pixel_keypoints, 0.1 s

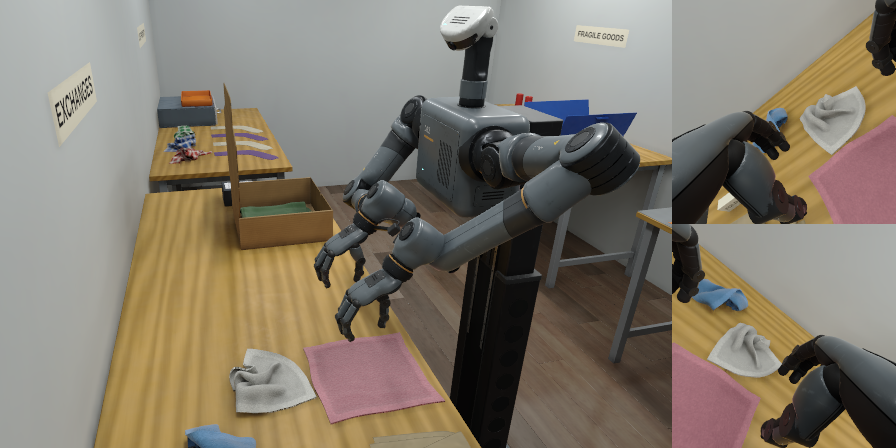R 14 133 1251, -1 92 40, -97 9 -23, 59, tips 17 9 124, 27 84 125, 6 84 124, -16 85 121. L 59 212 1082, 0 91 41, 97 -10 24, 60, tips 16 -8 123, 27 -85 125, 6 -85 125, -16 -85 121. Base. Camera 860, 1 -91 -41

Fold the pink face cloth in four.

R508527510521590509493595510t500504500i500497500m500497500r500497500 L531589513546658511513665513t500496500i500502500m500503500r500503500 B500500500
